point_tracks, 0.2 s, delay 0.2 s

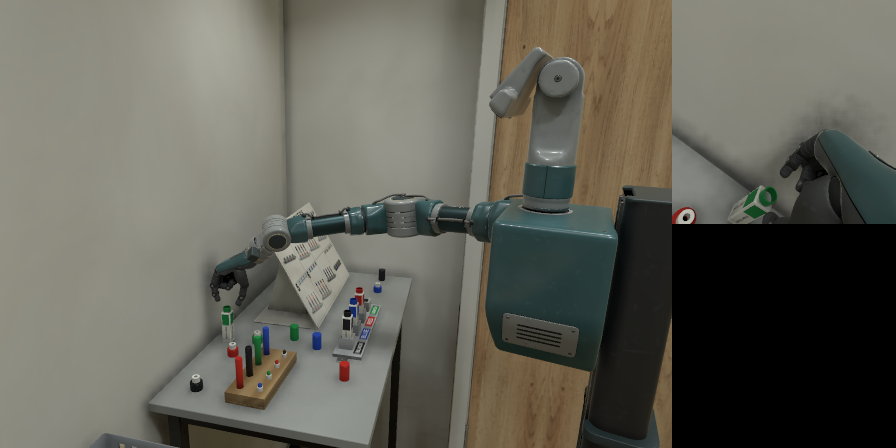R -278 192 1192, -14 95 27, -97 -18 14, 25, tips 15 19 124, 15 74 125, 6 44 74, -10 40 66, -21 39 59. Base. Camera 617, 1 -97 -26
0: (230.5, 254.3, 1.159)
1: (235.3, 299.6, 1.189)
2: (218.8, 296.0, 1.196)
3: (0.015, 0.019, 0.124)
4: (0.015, 0.074, 0.125)
5: (0.006, 0.044, 0.074)
6: (-0.010, 0.040, 0.066)
7: (-0.021, 0.039, 0.059)
base: (0.000, 0.000, 0.000)

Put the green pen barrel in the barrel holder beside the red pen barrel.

0: (231.8, 267.0, 1.169)
1: (236.5, 311.7, 1.199)
2: (220.2, 308.0, 1.205)
6: (-0.010, 0.041, 0.065)
